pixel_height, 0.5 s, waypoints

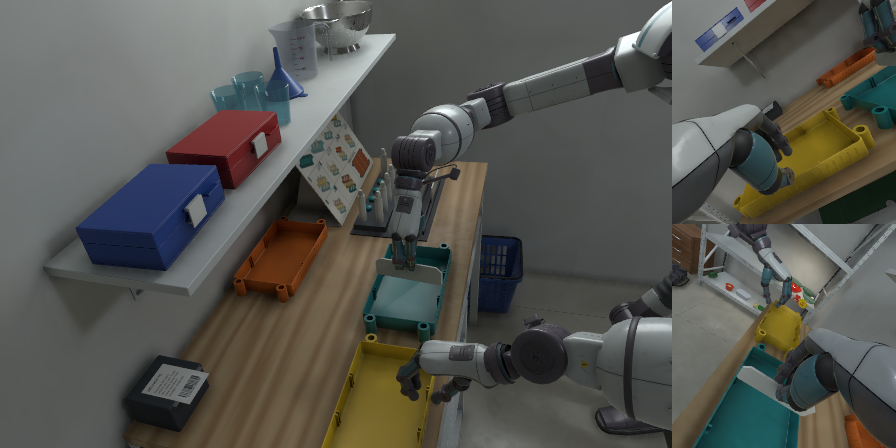R 83 763 957, -4 100 -2, -39 -4 -92, 0, tips 21 48 153, 33 68 154, 10 67 153. L 76 794 608, -32 94 10, 90 34 -29, 20, tips 21 -38 153, 34 -78 155, 9 -79 155. Base. Camera 883, -6 55 83, 99 12 0

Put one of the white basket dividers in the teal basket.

R405269107499489501500t502517493i498491496m499492496 L426391089501499501501t500500500i500500499m500500500 B500500500
